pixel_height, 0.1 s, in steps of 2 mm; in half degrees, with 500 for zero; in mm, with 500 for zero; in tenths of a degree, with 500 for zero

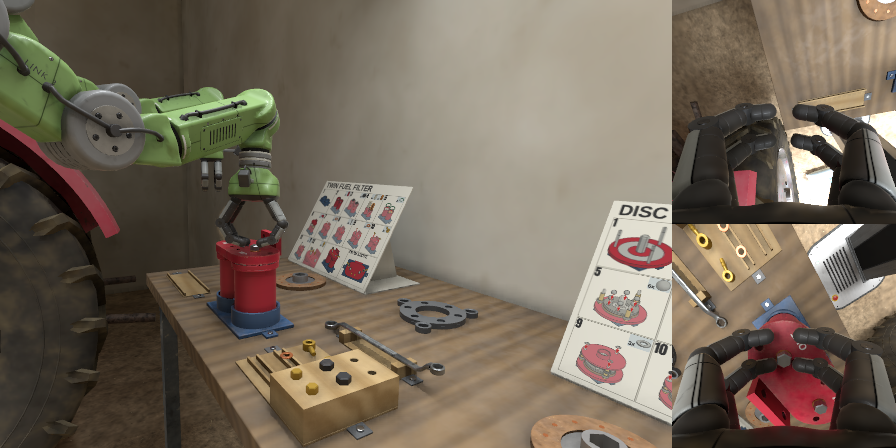R -153 152 738, 0 99 -14, -100 0 0, 18, tips 18 -17 130, 18 17 130, -18 17 130, -18 -16 131. L -367 77 1182, 0 100 -1, 33 0 -94, 15, tips 19 15 131, 18 -16 131, -18 -15 131, -18 16 131. Base. Camera 1109, 0 14 99, 100 -2 0

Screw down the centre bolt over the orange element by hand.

R257246479500438500501t500500500i500500500m500500500r500500500 L211191516500500500501t500500500i500500500m500501500r500500500 B500500500
